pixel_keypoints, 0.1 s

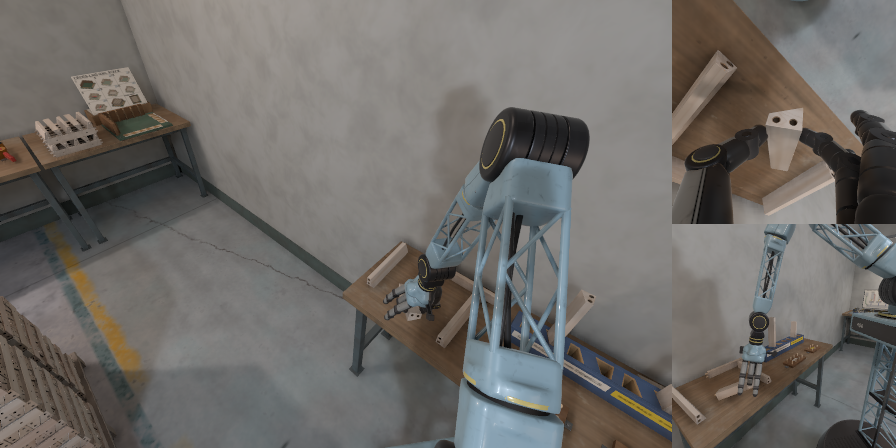R 276 299 1086, -4 65 76, -100 -4 -2, 38, tips 0 -33 176, 30 95 176, 0 28 178, -30 95 177. Base. Camera 1021, 0 -77 -64

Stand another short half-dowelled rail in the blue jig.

R585599500582625500570624500t500511497i500501500m500484495r500500500 B500500500
